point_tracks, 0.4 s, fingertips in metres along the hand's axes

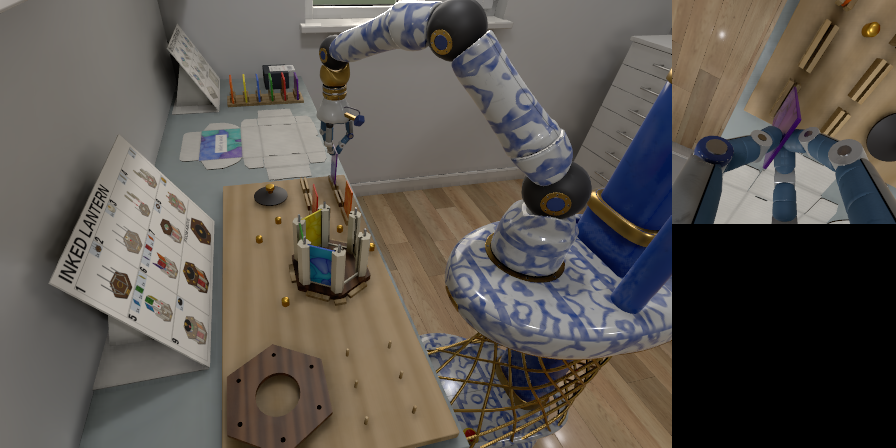R -6 -204 1034, -1 77 64, -97 13 -18, 0, tips 0 -10 146, 5 4 145, -6 4 145. Base. Camera 639, 3 -77 -64
0: (333.4, 106.4, 0.956)
1: (336.5, 148.2, 1.035)
2: (329.3, 148.9, 1.032)
3 thumb: (0.000, -0.010, 0.146)
4 index: (0.005, 0.004, 0.145)
5 middle: (-0.006, 0.004, 0.145)
base: (0.000, 0.000, 0.000)

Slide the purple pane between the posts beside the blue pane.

0: (334.8, 84.6, 0.891)
1: (339.2, 131.1, 0.970)
2: (329.4, 131.7, 0.967)
3 thumb: (0.000, 0.006, 0.138)
4 index: (-0.013, -0.007, 0.133)
5 middle: (0.011, -0.006, 0.133)
